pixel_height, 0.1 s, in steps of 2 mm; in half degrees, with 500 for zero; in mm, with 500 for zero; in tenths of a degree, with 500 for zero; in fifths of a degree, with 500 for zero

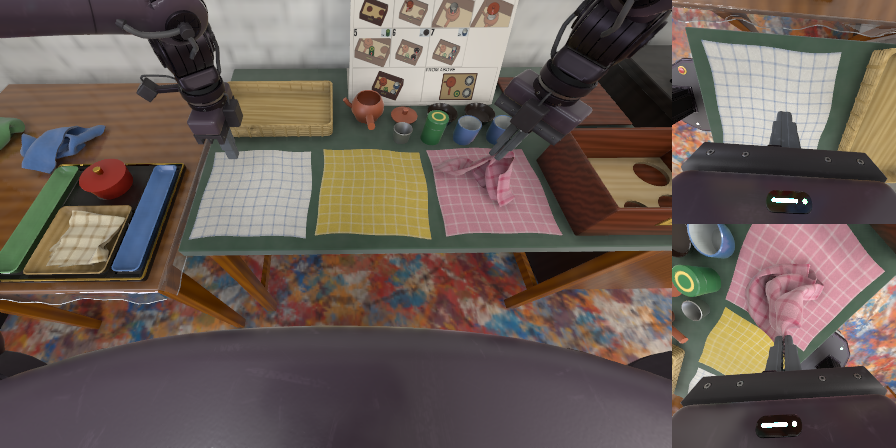R 303 360 363, -10 99 4, 64 10 -76, 2. L -218 409 408, 0 100 0, 1 0 100, 0. Base. Head 0 60. Camera 1250, 0 87 50, 100 0 0

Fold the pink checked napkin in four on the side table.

R505139458501505505501 L231151421500500500500 B500500500
